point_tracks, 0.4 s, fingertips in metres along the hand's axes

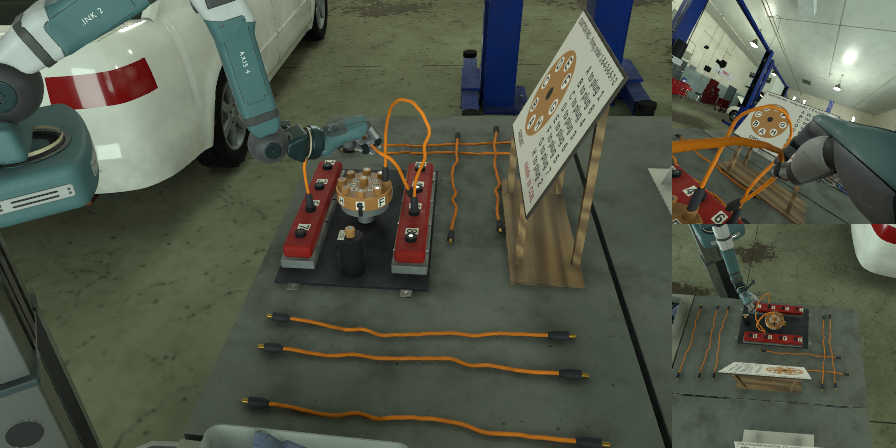R 78 -156 1241, 60 33 73, 75 -56 -36, 0, tips 15 41 125, 17 55 126, 7 45 63. Base. Camera 1660, -7 -83 -55
0: (338.3, 120.6, 1.153)
1: (369.2, 150.2, 1.244)
2: (376.7, 144.3, 1.237)
3 thumb: (0.015, 0.041, 0.125)
4 index: (0.017, 0.055, 0.126)
5 middle: (0.007, 0.045, 0.063)
base: (0.000, 0.000, 0.000)

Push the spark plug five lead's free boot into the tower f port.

0: (337.3, 119.9, 1.150)
1: (368.3, 149.6, 1.241)
2: (375.8, 143.8, 1.233)
3 thumb: (0.017, 0.061, 0.117)
4 index: (0.020, 0.033, 0.117)
